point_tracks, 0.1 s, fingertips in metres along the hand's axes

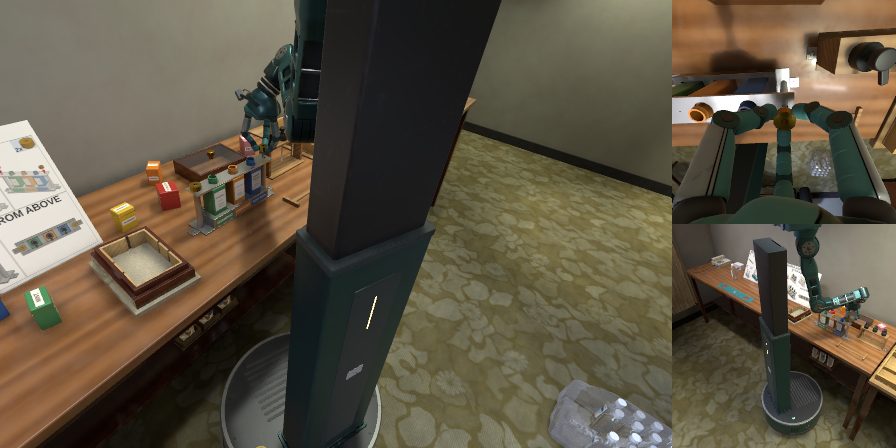R -211 -226 1034, -13 78 62, 90 -16 40, 22, tips 0 -19 153, 17 10 153, -17 10 151. Base. Camera 634, 12 -79 -61
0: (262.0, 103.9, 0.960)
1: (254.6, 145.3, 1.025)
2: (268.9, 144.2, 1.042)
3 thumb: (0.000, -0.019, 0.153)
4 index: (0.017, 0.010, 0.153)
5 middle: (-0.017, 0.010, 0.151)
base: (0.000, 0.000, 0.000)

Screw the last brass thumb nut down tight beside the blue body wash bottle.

0: (261.7, 105.8, 0.962)
1: (256.9, 146.7, 1.031)
2: (266.0, 146.0, 1.042)
3 thumb: (0.000, -0.013, 0.149)
4 index: (0.009, 0.005, 0.149)
5 middle: (-0.010, 0.006, 0.148)
